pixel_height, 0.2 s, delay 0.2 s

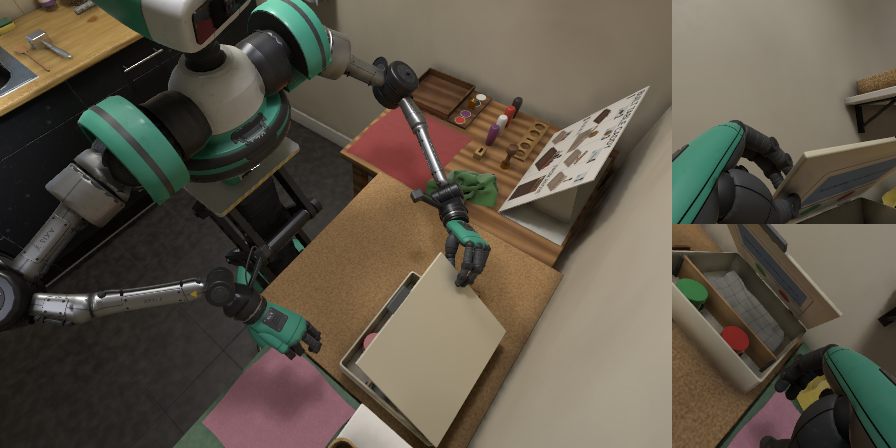R -127 775 218, 10 99 -9, 90 -13 -41, 44, tips 15 17 125, 23 76 126, 7 76 126, -10 40 66, -22 39 60. L 212 743 331, -24 47 -85, -44 72 53, 10, tips 15 -35 123, 24 -61 125, 6 -58 124, -10 -41 64, -21 -39 57. Base. Camera 926, -6 84 55, 100 7 0

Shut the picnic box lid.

R299338151500500500499t500500500i500500500m500500500r500500499l500500500 L433276131500512468505t500504502i500501499m500498501r500500502l500501502
